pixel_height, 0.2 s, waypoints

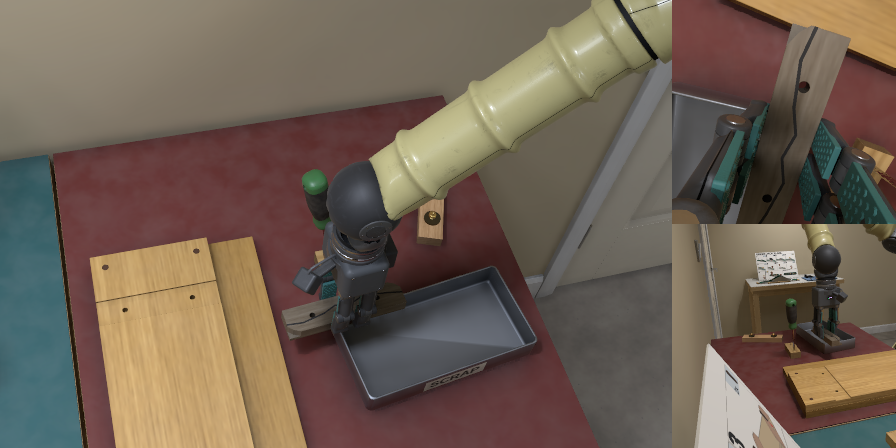R 94 1014 575, -1 100 0, -34 -1 94, 35. Base. Camera 1099, 7 82 57, 100 -8 0

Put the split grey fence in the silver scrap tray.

R384307082500498499490 B500500500
